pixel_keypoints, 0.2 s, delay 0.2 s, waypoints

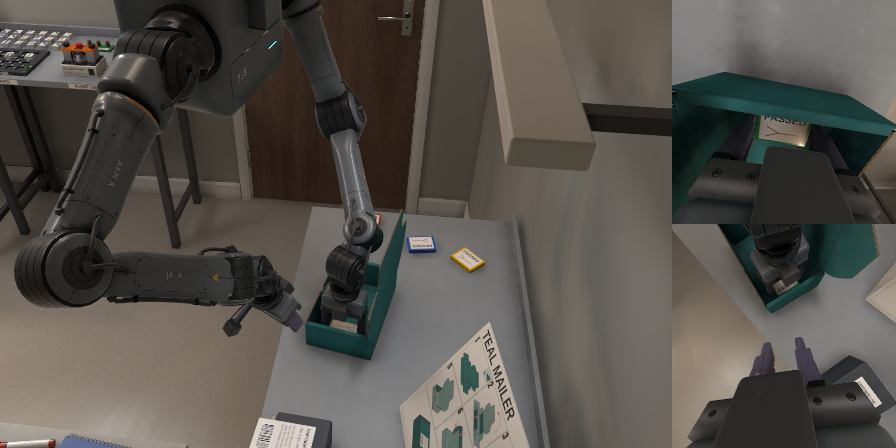R -96 193 1292, 26 49 83, 79 40 -47, 32. L 19 247 1494, -1 76 64, -95 -20 23, 73. Base. Camera 1169, 0 -77 -64

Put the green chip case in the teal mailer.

R431606500443632500462649500 L508603501486647502529664500 B500500500
